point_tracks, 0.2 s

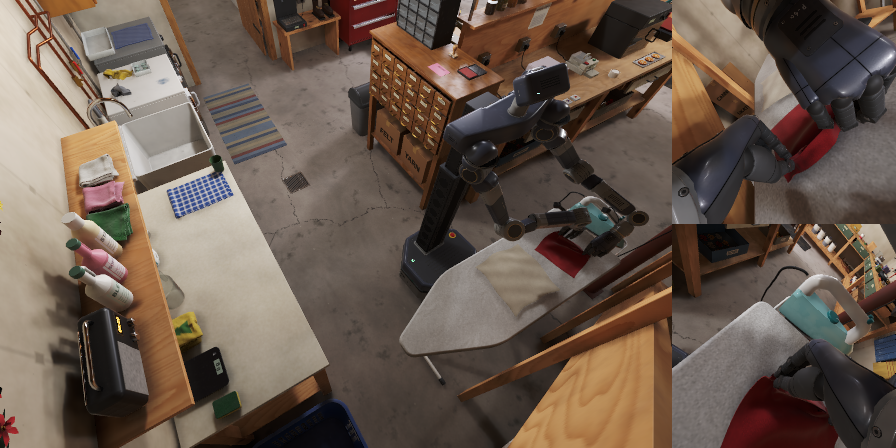R 1088 44 1607, -8 62 78, 82 -40 40, 0, tips 19 46 125, 23 57 127, 8 51 127, -12 47 122, -28 49 110. L 1159 133 1547, -8 61 78, 86 -35 37, 0, tips 15 -38 125, 17 -51 126, 7 -45 63, -10 -43 56, -22 -42 51. Base. Camera 1467, -4 -56 -83
0: (576.8, 216.3, 1.514)
1: (559.7, 233.0, 1.603)
2: (562.0, 231.3, 1.611)
3: (0.019, 0.046, 0.125)
4: (0.023, 0.057, 0.127)
5: (0.008, 0.051, 0.127)
6: (-0.012, 0.047, 0.122)
7: (-0.028, 0.049, 0.110)
10: (603.5, 236.6, 1.452)
11: (586.3, 250.8, 1.550)
12: (583.7, 252.5, 1.543)
13: (0.015, -0.038, 0.125)
14: (0.017, -0.051, 0.126)
15: (0.007, -0.045, 0.063)
16: (-0.010, -0.043, 0.056)
17: (-0.022, -0.042, 0.051)
base: (0.000, 0.000, 0.000)

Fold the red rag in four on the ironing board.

0: (576.8, 216.3, 1.514)
1: (559.6, 233.0, 1.603)
2: (561.9, 231.3, 1.611)
3: (0.020, 0.082, 0.106)
4: (0.019, 0.030, 0.116)
5: (0.005, 0.038, 0.120)
10: (603.4, 236.5, 1.452)
11: (586.1, 250.8, 1.549)
12: (583.6, 252.4, 1.542)
13: (0.018, -0.064, 0.114)
14: (0.022, -0.026, 0.114)
15: (0.007, -0.044, 0.063)
16: (-0.010, -0.043, 0.055)
